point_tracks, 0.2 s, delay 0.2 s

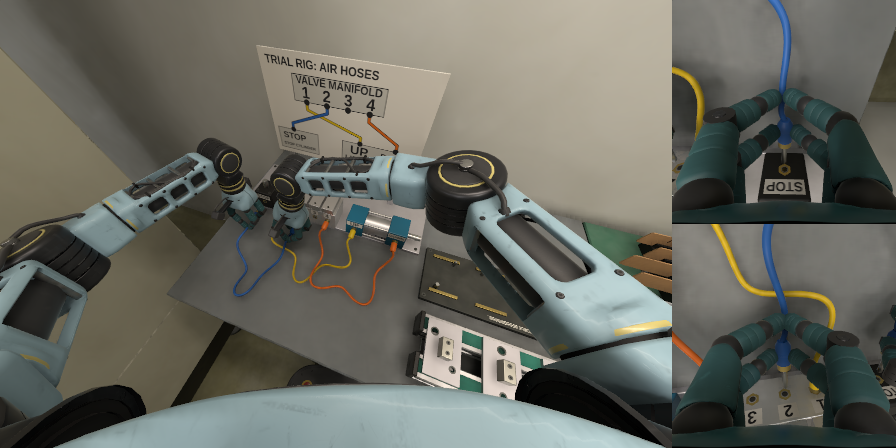R -128 25 643, -18 55 82, -92 -39 6, 0, tips 19 -5 131, 19 6 132, -19 11 129, -19 -13 130. L -251 -12 669, 0 59 80, -94 -28 20, 0, tips 20 7 132, 19 -10 132, -19 -10 130, -19 13 131. Base. Head -2 54. Camera 586, 0 -59 -81
0: (290.3, 205.7, 0.544)
1: (292.8, 233.1, 0.642)
2: (286.4, 230.3, 0.643)
3: (0.019, -0.005, 0.131)
4: (0.019, 0.006, 0.132)
5: (-0.019, 0.011, 0.129)
6: (-0.019, -0.013, 0.130)
10: (235.2, 189.7, 0.572)
11: (246.6, 217.8, 0.671)
12: (252.5, 219.7, 0.667)
13: (0.020, 0.007, 0.132)
14: (0.019, -0.010, 0.132)
15: (-0.019, -0.010, 0.130)
16: (-0.019, 0.013, 0.131)
base: (0.000, 0.000, 0.000)
head: (-0.033, 0.943)

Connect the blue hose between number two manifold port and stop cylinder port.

0: (294.4, 199.0, 0.557)
1: (295.3, 228.4, 0.651)
2: (289.0, 225.5, 0.652)
3: (0.019, 0.027, 0.107)
4: (0.019, -0.039, 0.090)
5: (-0.019, -0.029, 0.097)
6: (-0.019, 0.029, 0.096)
10: (239.6, 185.0, 0.582)
11: (250.0, 213.5, 0.680)
12: (255.9, 215.3, 0.677)
13: (0.018, -0.026, 0.106)
14: (0.019, 0.037, 0.090)
15: (-0.019, 0.031, 0.095)
16: (-0.019, -0.031, 0.096)
